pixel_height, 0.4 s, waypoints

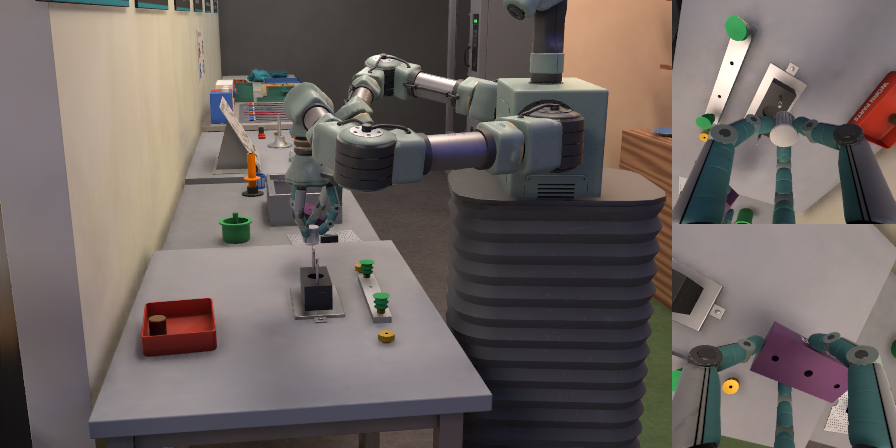R -63 449 1702, -41 91 -2, -11 -2 99, 59, tips 0 -34 146, 34 20 147, -33 20 147. L -54 406 1445, 0 100 -1, -40 -1 -92, 25, tips 0 21 146, 18 -10 146, -18 -10 146. Base. Camera 579, 0 27 96, 100 1 0

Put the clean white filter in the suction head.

R310215131500500500485t500507498i480493494m521494494 L315251111501500501485t500479490i473515482m527516482 B500499500
